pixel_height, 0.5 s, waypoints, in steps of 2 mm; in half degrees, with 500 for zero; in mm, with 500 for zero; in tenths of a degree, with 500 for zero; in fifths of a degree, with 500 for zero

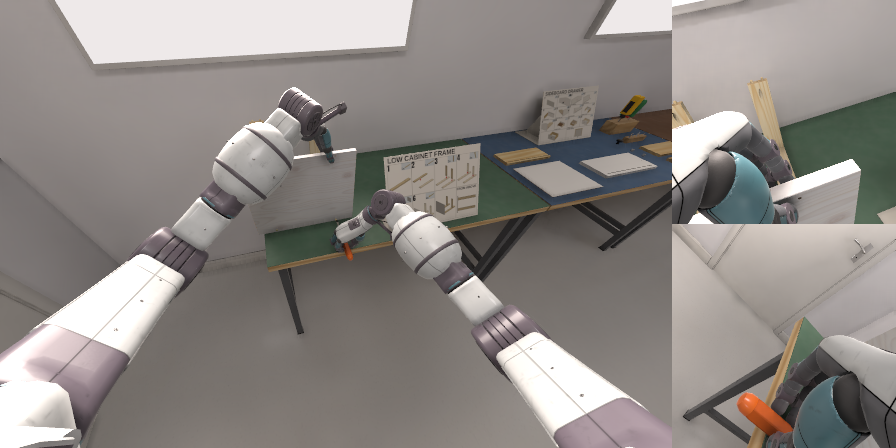R 40 709 575, -6 96 27, -97 0 -23, 17, tips 22 39 153, 34 79 155, 10 75 154. L -22 427 733, 34 94 10, 26 1 -96, 12, tips 22 -46 151, 33 -78 154, 9 -78 154. Base. Head 2 46. Camera 1535, 0 72 70, 100 0 0

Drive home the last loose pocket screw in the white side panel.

R346244413499500500513t500492500i499508500m500510500 L329157552499499501488t502478491i498514496m499513495 B500500500
